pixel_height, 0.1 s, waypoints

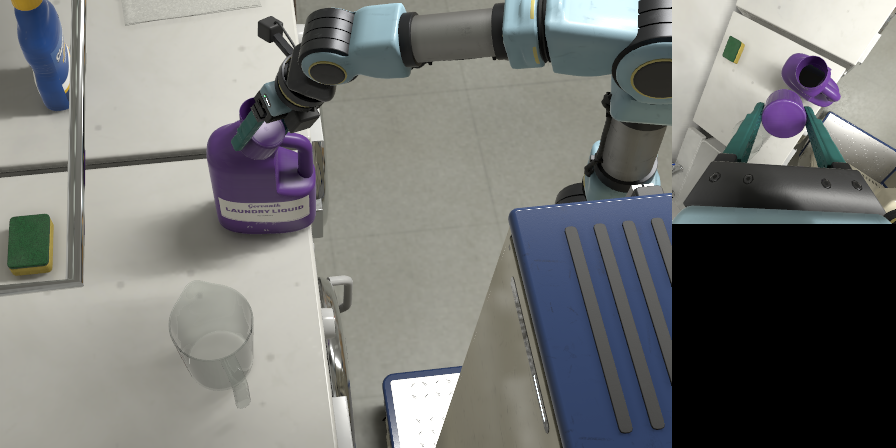R -91 1079 758, -39 91 13, 81 28 51, 57. Camera 1402, 1 87 50, 100 -1 0

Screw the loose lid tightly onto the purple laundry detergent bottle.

R263124326504492498487
